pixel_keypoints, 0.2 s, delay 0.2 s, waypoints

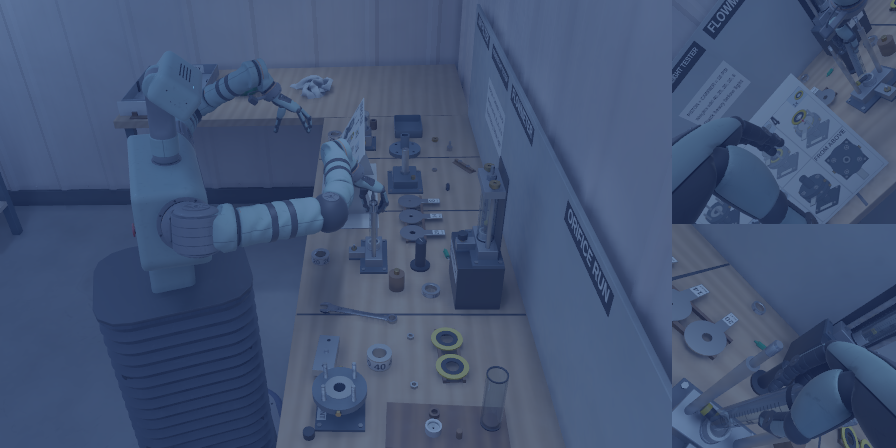R 106 -44 1787, 4 83 56, 99 4 -13, 16, tips 13 24 104, 21 52 105, 5 54 105. L -133 -287 1924, 4 83 56, -100 0 7, 81, tips 13 10 103, 18 -89 104, 3 -90 105. Base. Camera 1148, -4 -83 -56

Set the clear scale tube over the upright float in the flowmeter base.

R536418499533473498540474499t501510497i498495498m500494498 L452303501439359500472358500 B500499500
